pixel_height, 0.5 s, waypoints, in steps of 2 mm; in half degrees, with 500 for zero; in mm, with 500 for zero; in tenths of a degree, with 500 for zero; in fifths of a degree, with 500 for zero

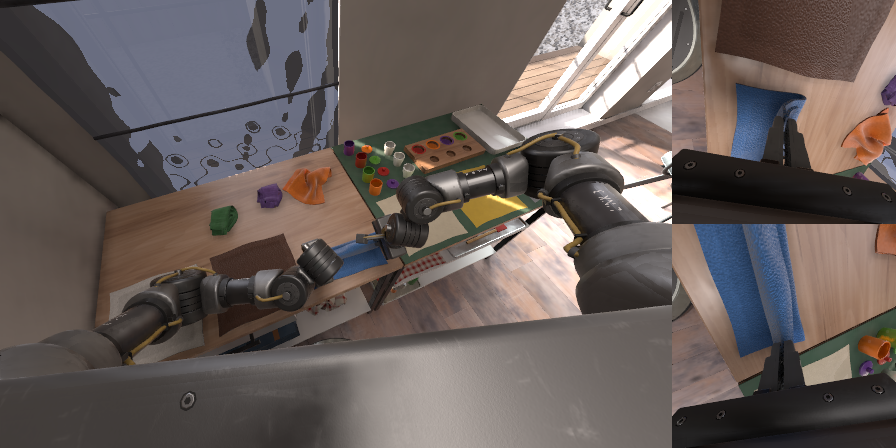R 128 644 352, -13 92 37, -34 -39 85, 3. L -60 645 279, -14 91 38, -35 -40 85, 4. Base. Head -6 57. Camera 1444, 0 84 54, 100 0 0

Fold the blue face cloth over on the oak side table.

R379250385503500501503 L317272385502500501501 B500500500
